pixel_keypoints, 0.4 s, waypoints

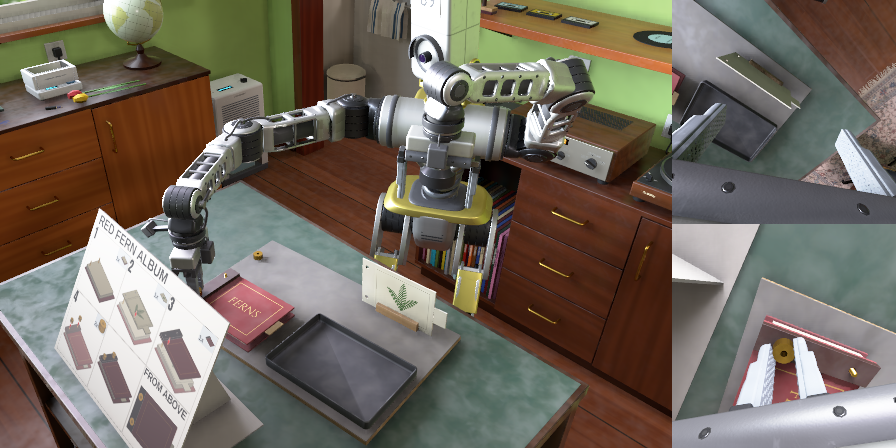R -288 133 1257, -1 83 56, 6 -56 83, 20. L 177 -52 1095, -1 83 56, 96 16 -22, 110. Base. Camera 1718, 1 -83 -56

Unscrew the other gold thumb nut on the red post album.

R353524500366600506355589494 B500500500
